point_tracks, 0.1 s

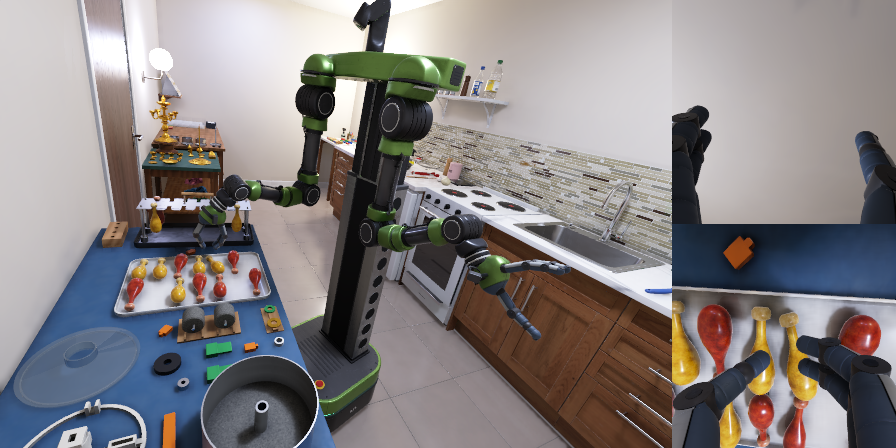R -463 74 1107, -24 91 35, 83 0 56, 24, tips 0 -21 145, 12 20 147, -12 20 146. L 414 154 598, 48 34 -81, -11 94 33, 126, tips 0 75 145, 12 -74 147, -12 -74 147. Base. Camera 652, 15 -91 -39
0: (211.9, 213.3, 1.065)
1: (202.3, 243.5, 1.094)
2: (215.0, 243.1, 1.119)
3: (0.000, -0.021, 0.145)
4: (0.012, 0.020, 0.147)
5: (-0.012, 0.020, 0.146)
10: (489.8, 272.2, 0.695)
11: (532.2, 331.1, 0.622)
12: (557.1, 267.8, 0.574)
13: (0.000, 0.075, 0.145)
14: (0.012, -0.074, 0.147)
15: (-0.012, -0.074, 0.147)
base: (0.000, 0.000, 0.000)

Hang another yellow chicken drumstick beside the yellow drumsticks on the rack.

0: (216.2, 215.9, 1.078)
1: (205.1, 247.2, 1.091)
2: (218.0, 247.2, 1.118)
3: (0.000, -0.022, 0.145)
5: (-0.012, 0.020, 0.147)
10: (489.7, 272.4, 0.695)
11: (532.2, 331.3, 0.621)
12: (557.0, 268.0, 0.574)
base: (0.000, 0.000, -0.001)
